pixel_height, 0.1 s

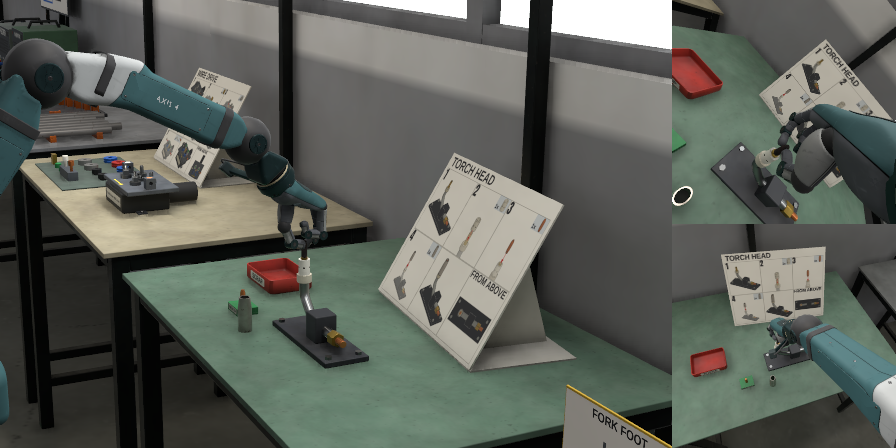R -52 546 1831, 1 100 0, 83 -1 55, 0, tips 12 41 105, 24 59 109, 6 44 69. Camera 693, 0 26 97, 100 -1 0

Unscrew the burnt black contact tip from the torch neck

R302252144500500500500t495499500i503499499m500500499
